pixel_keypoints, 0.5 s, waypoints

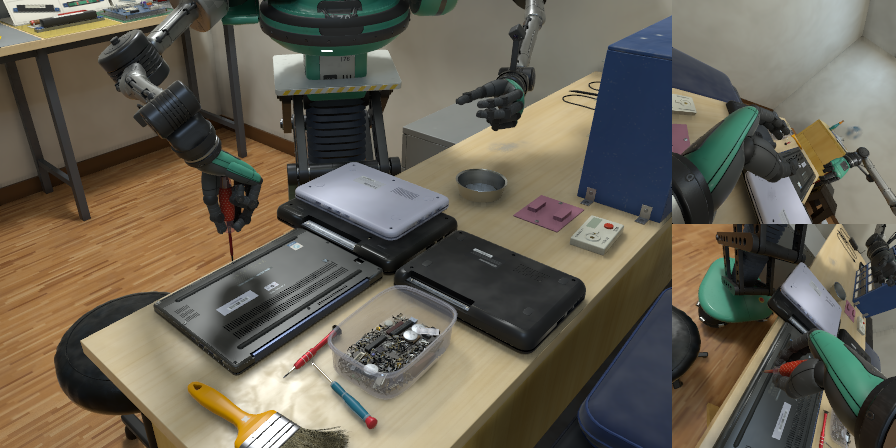R -170 -2 966, -4 93 36, 69 -23 69, 9, tips 16 33 124, 24 59 125, 6 56 125, -10 43 56, -22 42 51. L 247 -215 1084, -89 27 -38, -46 -42 78, 42, tips 15 -18 124, 23 -75 126, 6 -75 125, -10 -40 66, -21 -39 60. Base. Camera 584, -2 -86 -51

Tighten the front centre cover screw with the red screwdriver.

R388388502390500503397494501t503516495i498490497m501497499r500500500l500500500 L687301500624313502648328498t500500500i500500500m500500500r500500500l500500500
